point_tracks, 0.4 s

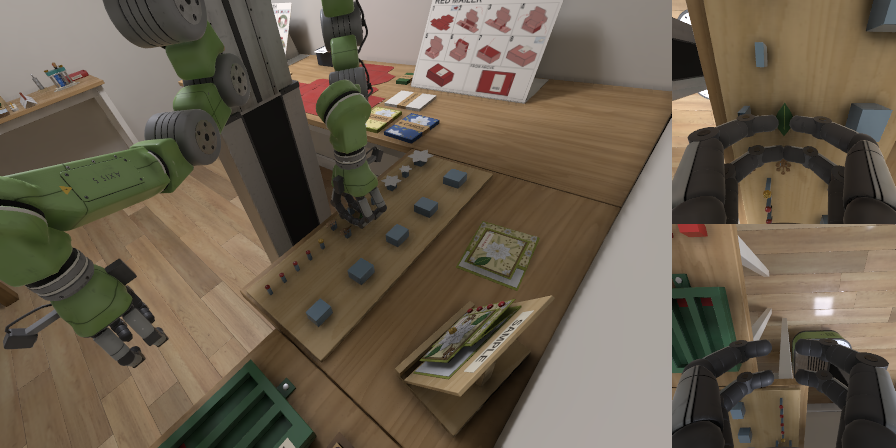R -289 173 491, 20 70 68, -70 -38 60, 22, tips 18 -19 131, 18 19 130, -18 19 131, -18 -19 130. L 53 -10 720, 16 74 65, 70 38 -60, 11, tips 18 13 131, 18 -14 130, -18 -6 131, -18 6 131. Base. Camera 1312, -18 -72 -67
0: (87.4, 293.2, 0.409)
1: (149.9, 345.2, 0.478)
2: (140.2, 328.7, 0.504)
3: (0.018, -0.019, 0.131)
4: (0.018, 0.019, 0.130)
5: (-0.018, 0.019, 0.131)
6: (-0.018, -0.019, 0.130)
10: (351.9, 173.2, 0.641)
11: (363.8, 221.0, 0.711)
12: (353.6, 215.9, 0.729)
13: (0.018, 0.013, 0.131)
14: (0.018, -0.014, 0.130)
15: (-0.018, -0.006, 0.131)
16: (-0.018, 0.006, 0.131)
base: (0.000, 0.000, 0.000)

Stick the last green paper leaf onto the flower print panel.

0: (87.4, 293.2, 0.409)
1: (149.8, 345.1, 0.479)
2: (140.2, 328.7, 0.504)
3: (0.018, -0.020, 0.131)
5: (-0.018, 0.019, 0.130)
10: (352.1, 172.8, 0.640)
11: (362.1, 219.9, 0.713)
12: (355.4, 216.5, 0.725)
13: (0.018, 0.010, 0.129)
14: (0.018, -0.009, 0.129)
15: (-0.018, -0.001, 0.128)
16: (-0.018, 0.002, 0.128)
